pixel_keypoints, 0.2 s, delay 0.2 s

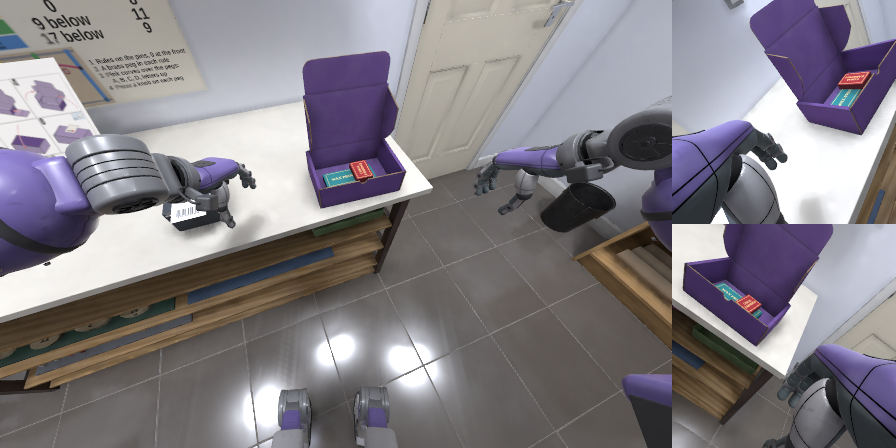R 320 -52 457, 3 62 78, -34 -73 60, 44, tips 15 17 124, 21 76 126, 4 76 125, -13 77 122. L -201 -46 467, 2 49 87, -17 86 -48, 84, tips 16 3 124, 24 -96 125, 6 -96 125, -10 -40 66. Base. Head 0 56. Camera 492, 0 -56 -83

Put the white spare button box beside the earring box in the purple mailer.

R692382498668479495642445503t500501501i500500500m500500500 L375402499392500496412436502t500500500i500500500m500500500r500500500 B488553500
